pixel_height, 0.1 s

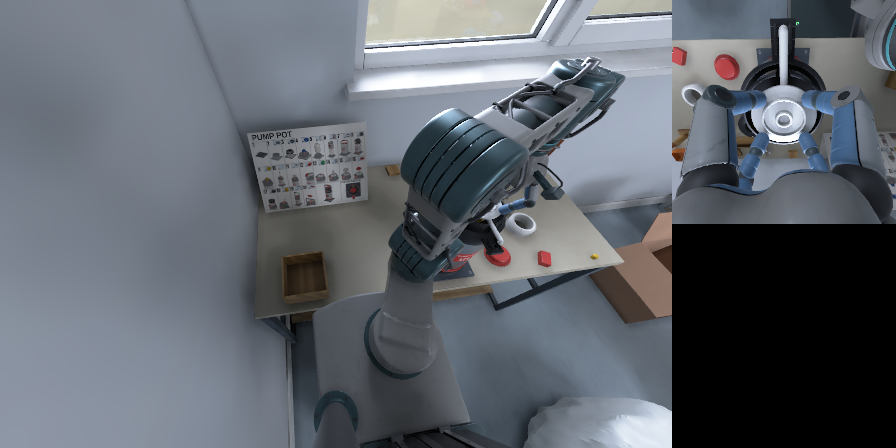R 369 458 366, -1 100 0, -80 0 61, 70, tips 0 -44 157, 44 0 158, 0 45 158, -45 0 158. Base. Camera 785, 0 84 54, 100 0 0

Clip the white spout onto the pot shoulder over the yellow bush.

R484199323500500500485t500517495i475500492m500474492r526500492 B500500500
